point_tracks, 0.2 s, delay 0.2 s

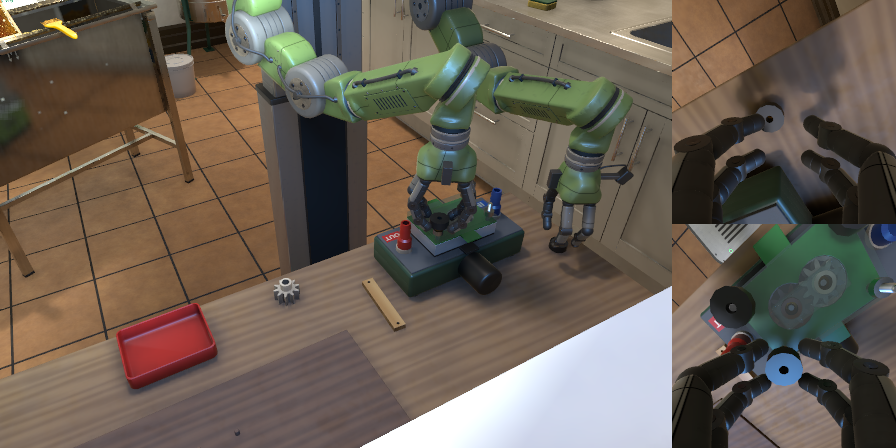R 178 -9 899, 3 79 61, 99 8 -14, 26, tips 19 -21 146, 18 21 146, -18 21 147, -18 -20 146. L 424 15 982, 3 79 61, -3 61 -79, 34, tips 18 24 146, 18 -25 147, -18 -25 147, -18 25 147. Base. Camera 1548, -3 -79 -61
0: (446.0, 157.2, 0.826)
1: (425.3, 216.6, 0.902)
2: (452.2, 218.7, 0.896)
3: (0.019, -0.021, 0.146)
4: (0.018, 0.021, 0.146)
5: (-0.018, 0.021, 0.147)
6: (-0.018, -0.020, 0.146)
10: (576.9, 177.0, 0.909)
11: (565.4, 240.1, 0.961)
12: (556.5, 222.2, 1.003)
13: (0.018, 0.024, 0.146)
14: (0.018, -0.025, 0.147)
15: (-0.018, -0.025, 0.147)
16: (-0.018, 0.025, 0.147)
base: (0.000, 0.000, 0.000)

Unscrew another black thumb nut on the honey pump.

0: (446.0, 157.3, 0.826)
1: (431.5, 212.7, 0.911)
2: (446.3, 223.2, 0.887)
3: (0.019, -0.016, 0.146)
4: (0.018, 0.016, 0.146)
5: (-0.018, 0.014, 0.147)
6: (-0.018, -0.015, 0.146)
10: (576.9, 177.1, 0.909)
11: (565.4, 240.2, 0.961)
12: (556.5, 222.3, 1.003)
13: (0.018, 0.025, 0.146)
